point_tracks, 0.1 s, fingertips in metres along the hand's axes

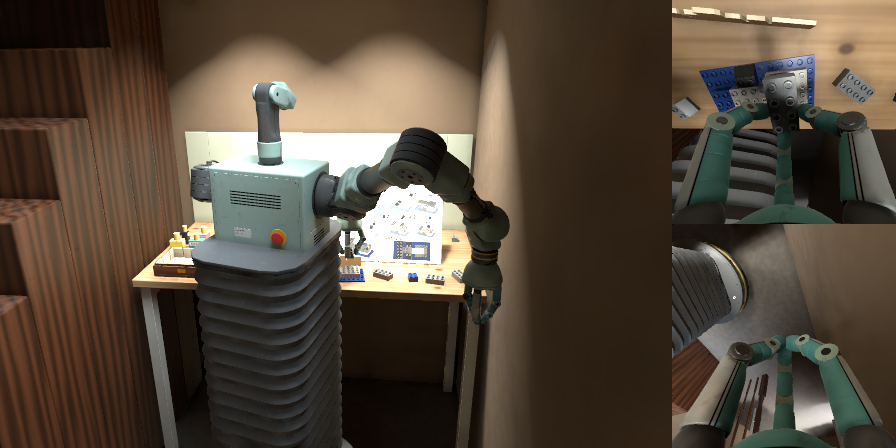R 344 224 1247, 1 94 35, 53 29 -80, 0, tips 0 -5 146, 5 6 147, -8 6 147. L 44 99 1805, 0 94 34, 92 -14 37, 31, tips 0 25 146, 22 -13 147, -17 -10 145. Base. Camera 810, -1 -94 -34
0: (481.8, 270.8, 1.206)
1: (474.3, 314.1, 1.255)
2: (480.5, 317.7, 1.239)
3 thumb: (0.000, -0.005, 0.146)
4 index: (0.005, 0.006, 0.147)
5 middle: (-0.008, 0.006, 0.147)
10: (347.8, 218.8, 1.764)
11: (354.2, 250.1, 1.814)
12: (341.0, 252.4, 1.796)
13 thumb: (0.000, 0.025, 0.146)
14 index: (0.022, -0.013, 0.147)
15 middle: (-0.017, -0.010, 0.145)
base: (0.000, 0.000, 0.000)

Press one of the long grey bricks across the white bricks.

0: (481.6, 270.7, 1.206)
1: (474.1, 314.0, 1.256)
2: (480.3, 317.5, 1.240)
3 thumb: (0.000, -0.002, 0.145)
4 index: (0.000, 0.003, 0.145)
5 middle: (-0.003, 0.004, 0.145)
10: (351.8, 224.6, 1.767)
11: (356.4, 256.0, 1.814)
12: (347.1, 257.6, 1.802)
13 thumb: (0.000, 0.020, 0.144)
14 index: (0.017, -0.007, 0.144)
15 middle: (-0.016, -0.009, 0.144)
